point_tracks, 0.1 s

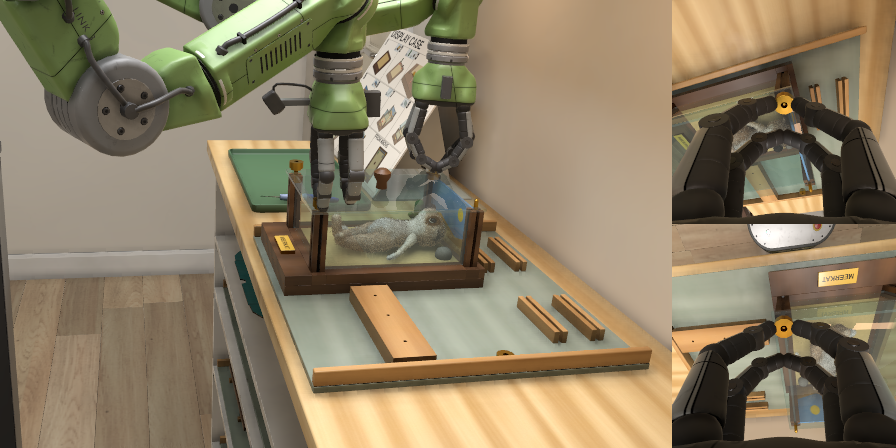R -1 -35 1026, -2 94 35, -16 -35 92, 13, tips 18 -14 146, 18 15 146, -18 4 142, -18 -6 143. L 149 -90 1207, -7 96 29, 100 8 -3, 12, tips 19 14 145, 18 -14 145, -18 -5 142, -18 5 142. Base. Camera 455, 7 -94 -34
0: (336.2, 102.1, 0.983)
1: (336.5, 199.5, 1.010)
2: (332.5, 191.2, 1.041)
3: (0.018, -0.014, 0.146)
4: (0.018, 0.015, 0.146)
5: (-0.018, 0.004, 0.142)
6: (-0.018, -0.006, 0.143)
10: (443.4, 82.0, 1.173)
11: (445.5, 163.4, 1.207)
12: (424.0, 161.7, 1.208)
13: (0.019, 0.014, 0.145)
14: (0.018, -0.014, 0.145)
15: (-0.018, -0.005, 0.142)
16: (-0.018, 0.005, 0.142)
base: (0.000, 0.000, 0.000)

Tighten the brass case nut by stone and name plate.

0: (335.6, 101.7, 0.983)
1: (334.4, 197.6, 1.015)
2: (333.2, 192.6, 1.034)
3: (0.018, 0.009, 0.134)
4: (0.017, -0.018, 0.128)
5: (-0.018, -0.018, 0.129)
6: (-0.018, 0.016, 0.130)
10: (442.5, 81.2, 1.171)
11: (440.5, 162.4, 1.206)
12: (427.1, 161.1, 1.208)
13: (0.018, -0.020, 0.124)
14: (0.018, 0.032, 0.111)
15: (-0.018, 0.031, 0.114)
16: (-0.018, -0.031, 0.114)
